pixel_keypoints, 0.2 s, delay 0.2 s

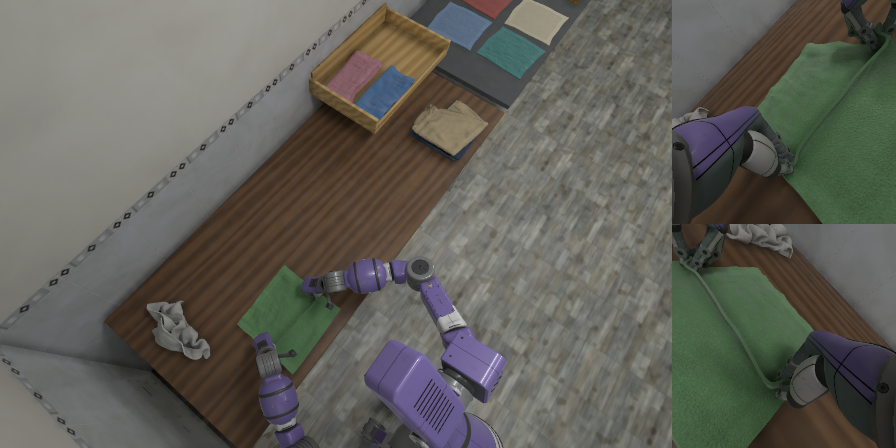R -83 277 1577, 11 44 89, -96 -20 22, 0, tips 13 38 124, 22 48 125, 3 50 126, -13 47 122. L -242 460 1490, 5 51 86, 50 73 -46, 0, tips 14 -39 125, 22 -49 125, 6 -51 127, -12 -46 122. Base. Camera 1583, 2 -41 -91

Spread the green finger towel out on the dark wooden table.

R473589500483605498473601502t502485501i500520501m501518500r500521500 L428671500436692496431675504t501516499i500480501m497482498r500477500 B500500500
